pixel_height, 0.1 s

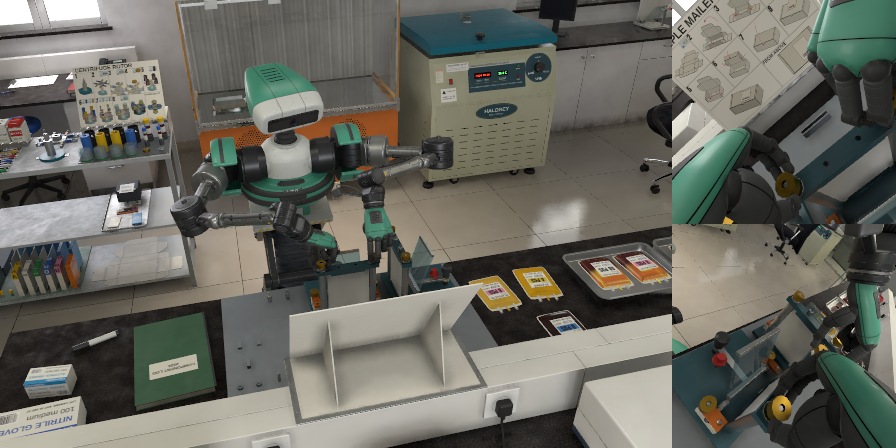R -82 959 1347, -1 100 0, 86 1 51, 22, tips 14 29 124, 23 66 125, 6 65 124, -10 41 63, -21 39 57. L 65 960 1380, 0 100 1, -11 -1 99, 22, tips 15 -29 124, 23 -65 125, 6 -65 124, -10 -41 63, -22 -40 57. Base. Camera 1187, -2 52 85, 100 4 0

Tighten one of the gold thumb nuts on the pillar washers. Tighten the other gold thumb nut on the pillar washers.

R320262228500557500485t502513496i499494499m500495499r500500497l501501498 L372254227500558501485t501487497i500505499m500505499r500500497l501500498 B500500500
